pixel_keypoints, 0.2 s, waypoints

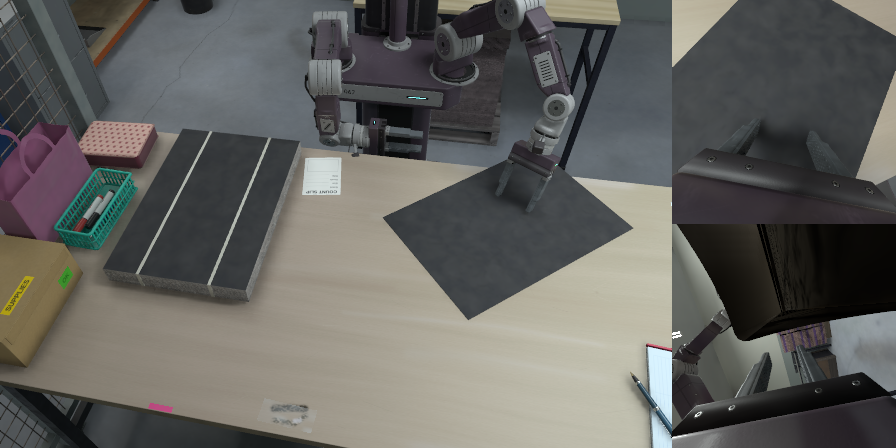R 240 -241 1665, 98 13 -16, 4 63 77, 44. L 470 -66 1492, -25 83 49, -74 -49 46, 80. Camera 1891, -4 -65 -76

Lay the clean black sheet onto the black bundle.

R540370500581364500580388500 L706392515670438515703465515
